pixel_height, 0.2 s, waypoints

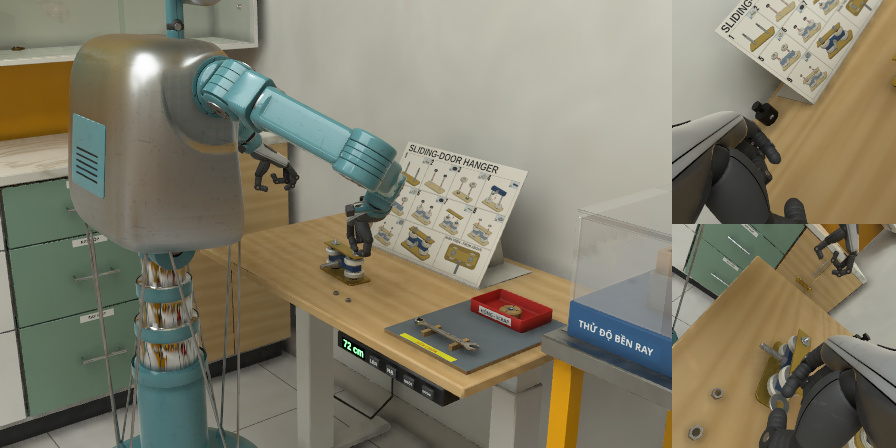R 54 654 1804, 0 100 -1, -37 1 93, 7, tips 18 31 107, 18 62 108, 6 45 63. L -161 608 2174, 0 100 0, -96 0 -29, 27, tips 16 -18 106, 17 -76 107, 6 -44 74. Base. Camera 749, 0 31 95, 100 0 0

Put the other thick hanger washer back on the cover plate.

R356247095500500500493t500503498i501495498m500500501 L275191141t500500500i500499500m500500500
